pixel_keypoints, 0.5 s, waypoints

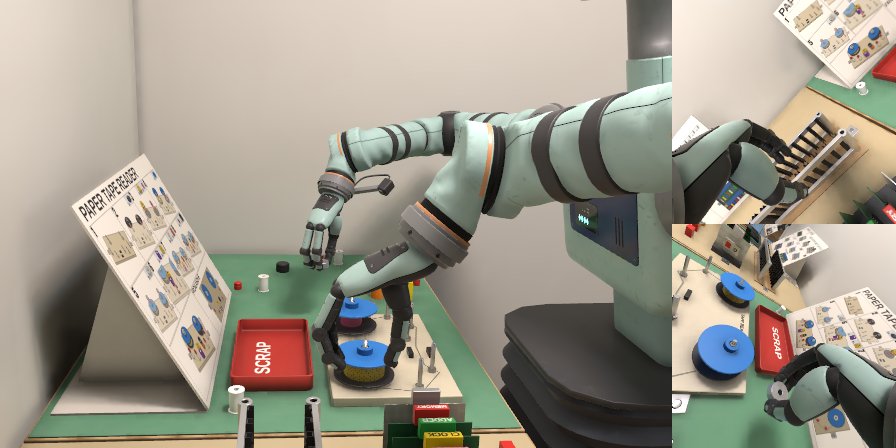R -23 64 1116, -4 97 25, -54 19 -82, 19, tips 12 24 104, 18 56 105, 3 56 105. L 27 120 605, -3 97 25, 100 1 9, 35, tips 12 -15 105, 18 -63 105, 4 -63 105. Base. Camera 438, 3 -97 -25

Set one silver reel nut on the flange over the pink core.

R517475439515580437513587443t501509498i499495499m500496498 L533505500555692500500693500t500500500i500500500m500500500 B500500500
